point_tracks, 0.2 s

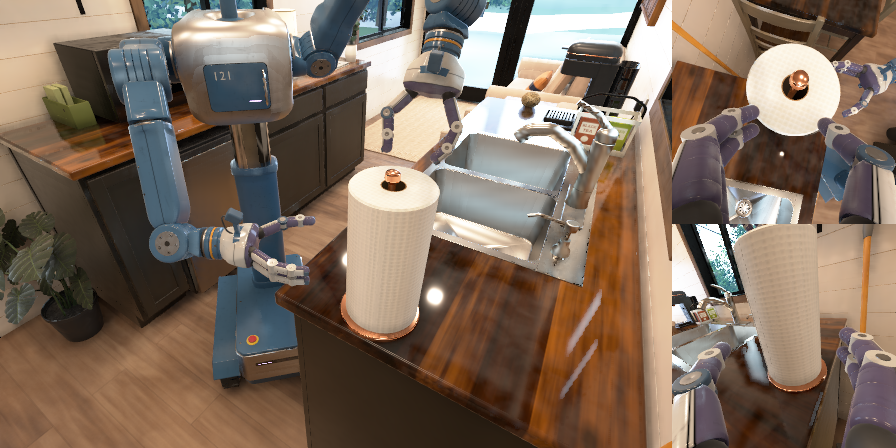R -58 40 660, 100 3 -1, -3 67 -74, 121, tips 0 -69 146, 12 68 147, -12 69 147. L 130 -122 590, -23 96 14, -93 -26 27, 65, tips 0 46 146, 12 -35 147, -12 -36 147. Camera 571, 0 -81 -58
0: (237.7, 243.0, 0.661)
1: (306.6, 219.5, 0.712)
2: (299.5, 275.1, 0.607)
3: (0.000, -0.069, 0.146)
4: (0.012, 0.068, 0.147)
5: (-0.012, 0.069, 0.147)
10: (434.5, 73.2, 0.573)
11: (389.3, 143.0, 0.601)
12: (440.6, 153.9, 0.579)
13: (0.000, 0.046, 0.146)
14: (0.012, -0.035, 0.147)
15: (-0.012, -0.036, 0.147)

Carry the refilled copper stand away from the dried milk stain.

0: (237.8, 243.4, 0.660)
1: (306.7, 219.8, 0.712)
2: (299.5, 275.8, 0.607)
4: (0.012, 0.069, 0.147)
5: (-0.012, 0.068, 0.147)
10: (406.2, 72.7, 0.556)
11: (377.2, 151.1, 0.581)
12: (424.0, 152.8, 0.564)
13: (0.000, 0.038, 0.146)
14: (0.012, -0.031, 0.147)
15: (-0.012, -0.031, 0.147)
